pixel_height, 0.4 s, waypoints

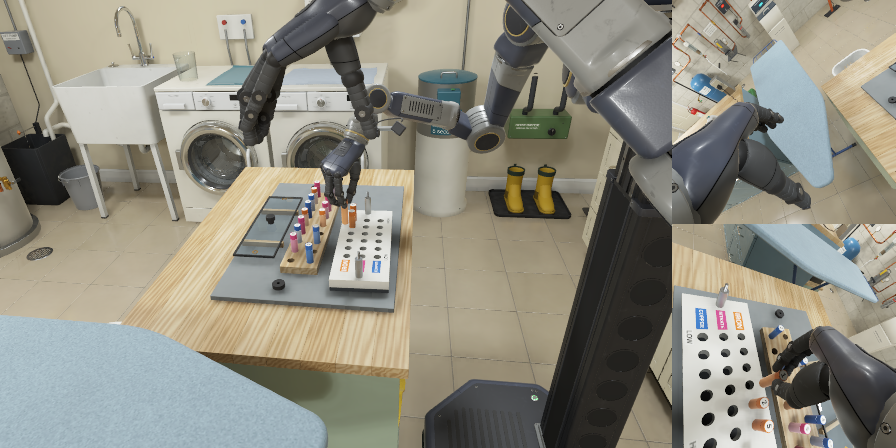R -3 495 954, 0 100 0, -72 -1 -69, 8, tips 15 35 124, 24 57 125, 7 59 125, -10 41 57, -21 40 52. L -30 155 465, 0 100 0, 99 0 -15, 96, tips 15 12 123, 21 -106 124, 4 -106 125, -13 -107 122, -28 -104 102. Base. Camera 627, -2 50 86, 100 5 0

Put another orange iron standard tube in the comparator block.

R350207113500500499492t501509497i499495498m500496498r500500500l500500500 L312127471500500500500 B500501500
